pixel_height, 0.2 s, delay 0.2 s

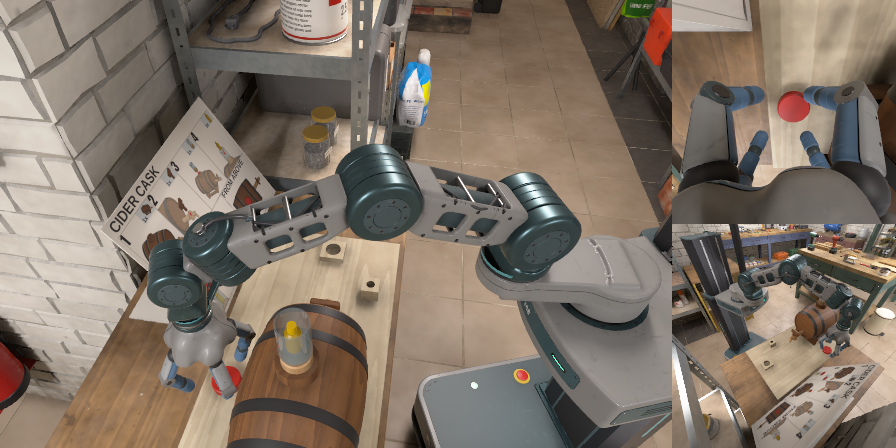R -219 754 397, 0 100 0, 57 0 -82, 76, tips 0 -47 157, 47 0 157, 0 48 157, -47 0 158. Base. Camera 812, -1 71 70, 100 1 0

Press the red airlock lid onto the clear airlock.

R214368056500500500500t500500500i500500500m500500500r499500500 B500500500
